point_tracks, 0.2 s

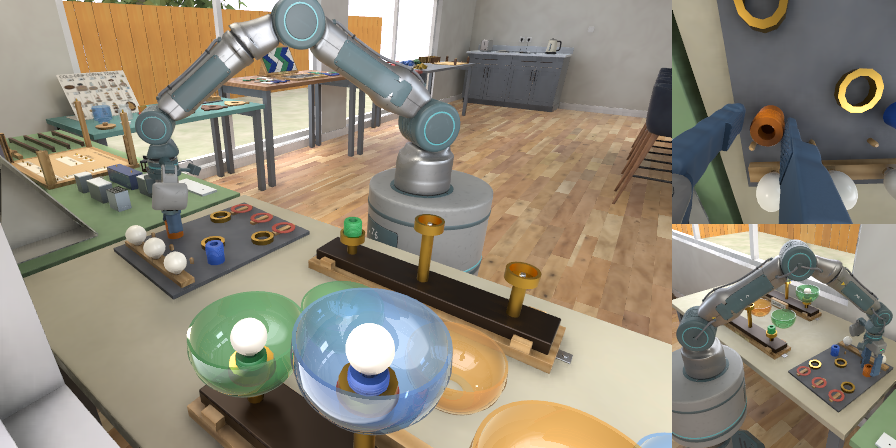R -395 7 976, -1 90 44, 50 39 -78, 48. Base. Camera 484, 1 -90 -44
0: (165.4, 179.4, 0.923)
1: (171.5, 220.4, 1.003)
2: (176.6, 231.4, 0.949)
base: (0.000, 0.000, 0.000)

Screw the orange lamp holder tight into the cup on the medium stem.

0: (165.6, 179.8, 0.925)
1: (171.5, 220.8, 1.004)
2: (176.6, 231.7, 0.951)
